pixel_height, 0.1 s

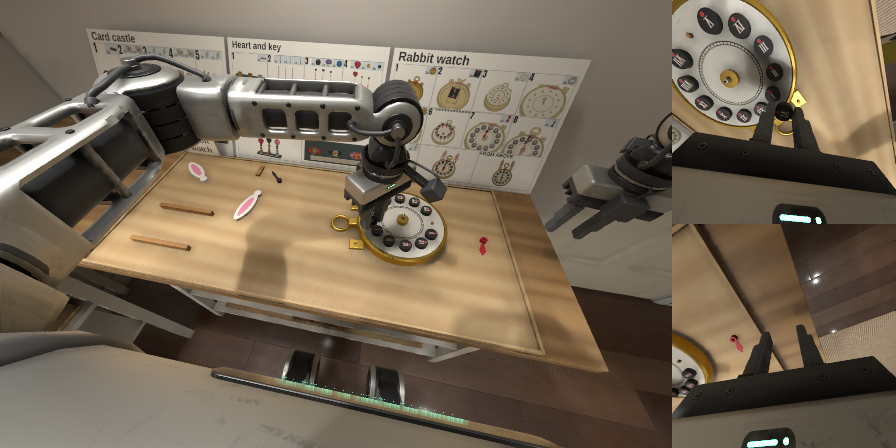R 444 350 252, 0 100 0, 93 0 -37, 35. L 71 350 275, -1 100 -1, -82 -1 -57, 24. Base. Head 10 53. Camera 440, 0 80 60, 100 0 0

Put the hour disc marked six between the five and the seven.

R566227090500500500500 L398214088501531499476 B500500500
